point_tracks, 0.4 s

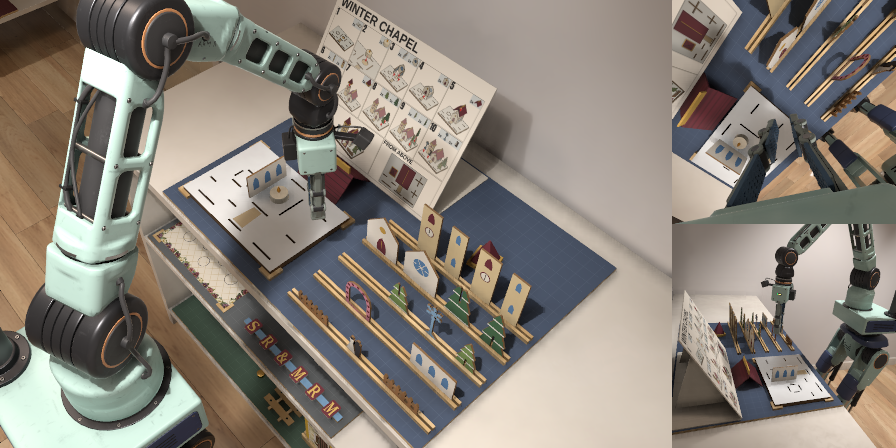R -35 -37 1257, 0 64 77, 15 76 -63, 22. Base. Camera 1914, 0 -64 -77
0: (313.7, 154.0, 1.165)
1: (314.1, 193.3, 1.271)
2: (317.2, 210.8, 1.244)
base: (0.000, 0.000, 0.000)

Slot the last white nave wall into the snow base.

0: (349.3, 192.6, 1.114)
1: (350.3, 231.0, 1.219)
2: (346.5, 249.9, 1.193)
